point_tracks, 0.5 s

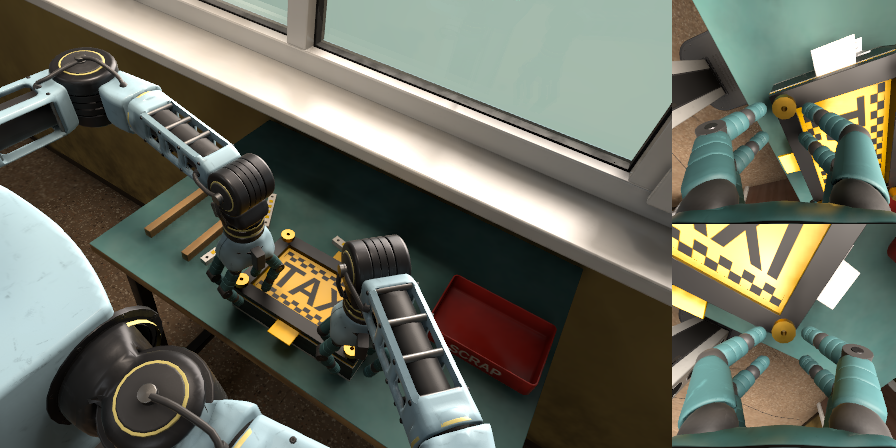R 25 202 715, -10 69 71, 99 10 4, 36, tips 19 -26 131, 19 26 131, -19 26 131, -19 -25 131. L -149 101 789, -10 69 71, 79 -38 48, 36, tips 19 26 131, 19 -26 131, -19 -25 131, -19 25 131. Base. Camera 731, 10 -69 -72
0: (362.3, 311.9, 0.630)
1: (333.0, 354.6, 0.714)
2: (369.6, 358.1, 0.716)
3: (0.019, -0.026, 0.131)
4: (0.019, 0.026, 0.131)
5: (-0.019, 0.026, 0.131)
6: (-0.019, -0.025, 0.131)
10: (243.3, 234.7, 0.704)
11: (260.5, 276.1, 0.803)
12: (231.0, 290.8, 0.776)
13: (0.019, 0.026, 0.131)
14: (0.019, -0.026, 0.131)
15: (-0.019, -0.025, 0.131)
16: (-0.019, 0.025, 0.131)
base: (0.000, 0.000, 0.000)

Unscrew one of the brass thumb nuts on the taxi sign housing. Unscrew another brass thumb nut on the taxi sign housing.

0: (349.5, 302.2, 0.639)
1: (335.9, 331.3, 0.743)
2: (343.9, 363.6, 0.706)
5: (-0.019, 0.025, 0.131)
10: (228.3, 234.2, 0.702)
11: (244.6, 291.7, 0.778)
12: (220.7, 273.8, 0.798)
15: (-0.019, -0.026, 0.131)
16: (-0.019, 0.025, 0.132)
